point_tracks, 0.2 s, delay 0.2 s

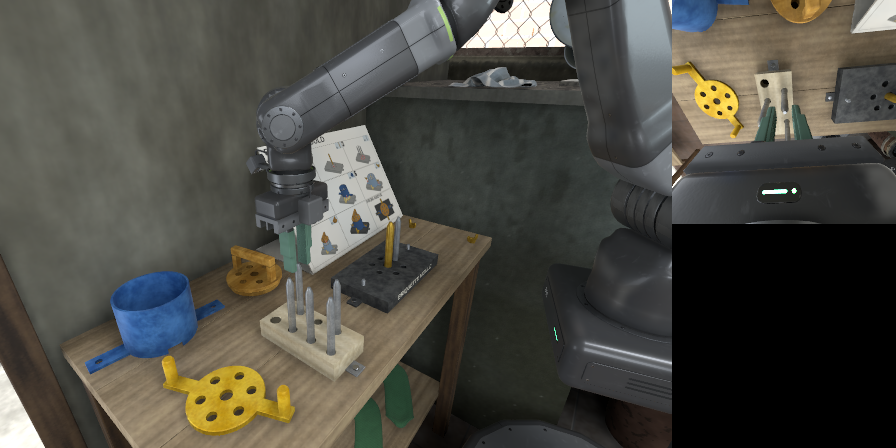R -62 58 561, 1 91 41, 61 -33 72, 22. Camera 418, 0 -91 -41
0: (291.7, 188.1, 0.512)
1: (287.1, 264.2, 0.546)
2: (305.1, 253.8, 0.576)

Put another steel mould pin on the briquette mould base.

0: (293.0, 202.8, 0.522)
1: (288.0, 276.8, 0.556)
2: (305.6, 265.9, 0.586)
